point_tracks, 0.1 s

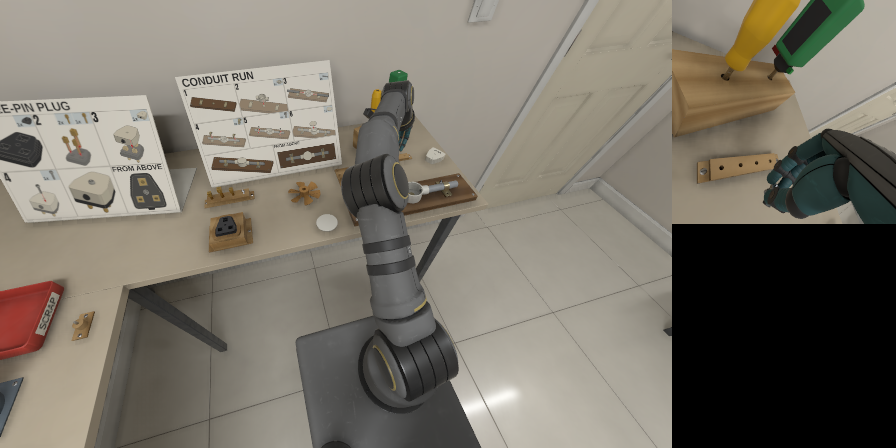R 192 -234 799, -2 67 74, 60 -59 54, 4, tips 13 31 105, 20 47 106, 6 47 105. Base. Head -16 53. Camera 577, 0 -60 -80
0: (405.8, 108.2, 0.710)
1: (395.4, 148.7, 0.792)
2: (399.0, 145.5, 0.805)
3: (0.013, 0.031, 0.105)
4: (0.020, 0.047, 0.106)
5: (0.006, 0.047, 0.105)
base: (0.000, 0.000, 0.000)
head: (-0.272, 0.923)

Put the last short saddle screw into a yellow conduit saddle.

0: (419.1, 111.8, 0.695)
1: (406.4, 153.3, 0.774)
2: (410.6, 151.1, 0.784)
3: (0.013, 0.032, 0.105)
4: (0.020, 0.047, 0.105)
head: (-0.274, 0.923)
